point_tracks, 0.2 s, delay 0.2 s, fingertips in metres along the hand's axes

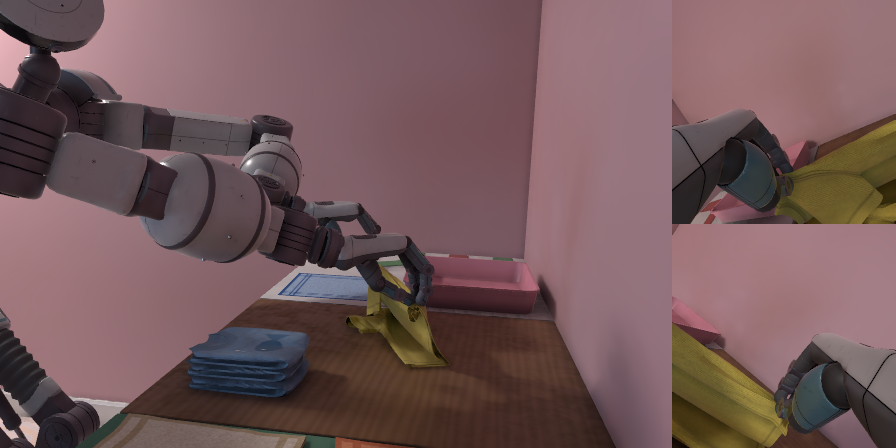R 131 127 1155, 54 80 25, 81 -58 10, 0, tips 22 54 151, 30 66 153, 6 68 154. L 65 67 1410, 54 81 25, -81 57 -11, 0, tips 22 -52 151, 30 -71 154, 6 -70 153. Base. Camera 401, 3 -99 -14
0: (374.3, 241.2, 1.124)
1: (406.0, 299.7, 1.154)
2: (415.2, 292.9, 1.156)
3 thumb: (0.022, 0.054, 0.151)
4 index: (0.030, 0.066, 0.153)
5 middle: (0.006, 0.068, 0.154)
10: (335.3, 208.6, 1.381)
11: (361.7, 257.4, 1.409)
12: (369.4, 251.9, 1.411)
13 thumb: (0.022, -0.052, 0.151)
14 index: (0.030, -0.071, 0.154)
15 middle: (0.006, -0.070, 0.153)
base: (0.000, 0.000, 0.000)

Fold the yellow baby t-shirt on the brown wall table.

0: (364.6, 250.3, 1.122)
1: (395.3, 309.4, 1.150)
2: (404.7, 302.9, 1.152)
3 thumb: (0.024, 0.071, 0.144)
4 index: (0.029, 0.054, 0.148)
5 middle: (0.006, 0.063, 0.151)
10: (325.5, 216.2, 1.378)
11: (351.0, 265.5, 1.406)
12: (358.9, 260.2, 1.409)
13 thumb: (0.024, -0.067, 0.145)
14 index: (0.029, -0.058, 0.149)
15 middle: (0.006, -0.065, 0.151)
